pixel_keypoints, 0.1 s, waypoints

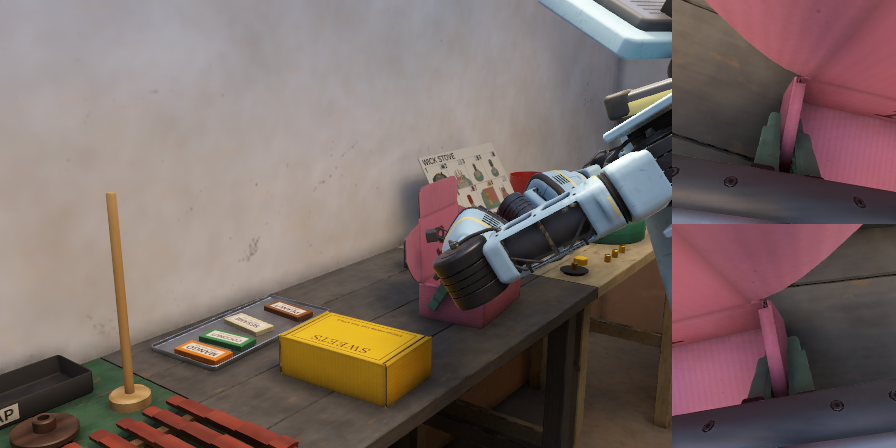R 331 137 1723, -40 79 47, 54 -21 81, 9. L 214 170 1539, -41 78 48, 54 -21 81, 9. Base. Camera 572, -2 -97 -24

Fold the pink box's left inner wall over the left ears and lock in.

R662531501635590502637586499 L626565504601626501596631505 B500500500
